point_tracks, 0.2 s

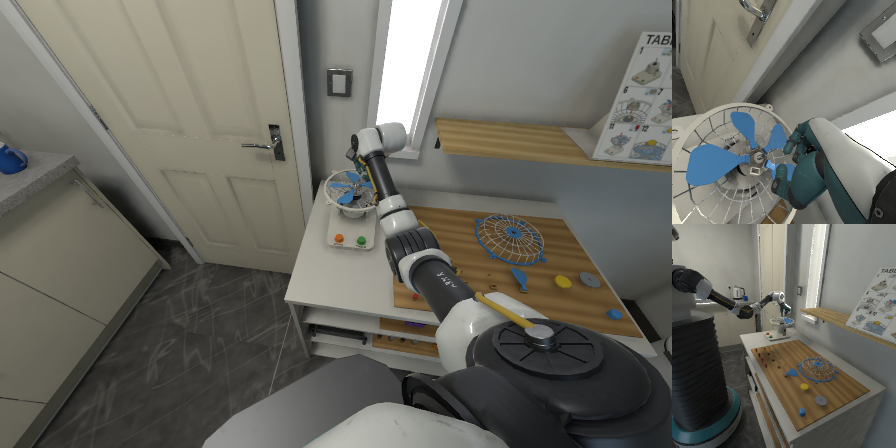R 93 -163 829, 6 64 77, -41 -68 60, 7, tips 18 31 107, 18 63 108, 6 43 74, -10 41 65, -22 39 59. Base. Head -26 47. Camera 705, 1 -67 -74
0: (363.0, 144.8, 0.738)
1: (363.8, 178.0, 0.821)
2: (360.0, 173.5, 0.838)
3: (0.018, 0.031, 0.107)
4: (0.018, 0.063, 0.108)
5: (0.006, 0.043, 0.074)
6: (-0.010, 0.041, 0.065)
7: (-0.022, 0.039, 0.059)
base: (0.000, 0.000, 0.000)
head: (-0.455, 0.822)

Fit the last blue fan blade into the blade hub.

0: (363.1, 144.7, 0.738)
1: (363.9, 178.0, 0.821)
2: (360.1, 173.5, 0.838)
6: (-0.010, 0.040, 0.066)
7: (-0.021, 0.039, 0.058)
